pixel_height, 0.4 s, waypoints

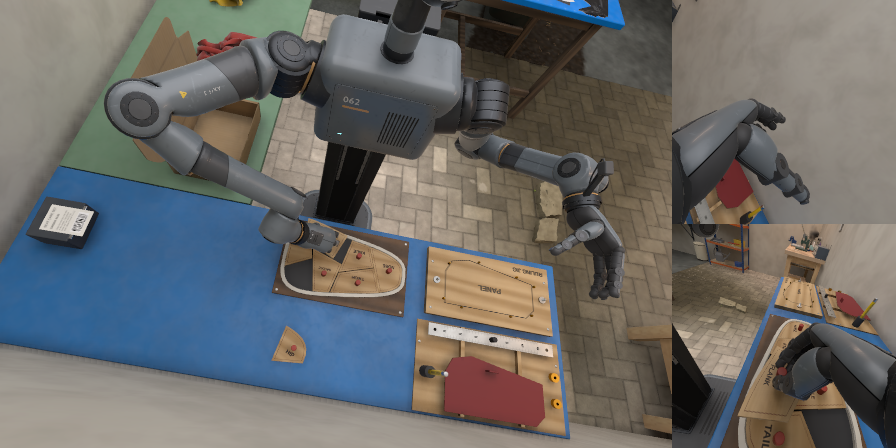R 85 889 326, 14 92 37, 94 0 -35, 9, tips 17 33 123, 25 60 124, 6 58 124, -13 41 60. L 544 532 144, -65 11 -75, -76 -2 65, 96, tips 17 13 122, 29 -106 123, 6 -107 125, -18 -107 121. Base. Camera 992, 12 92 37, 99 -13 0

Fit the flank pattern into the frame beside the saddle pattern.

R329238058499481501491t500504499i500498499m500498499r500500500 L582269460500500500500
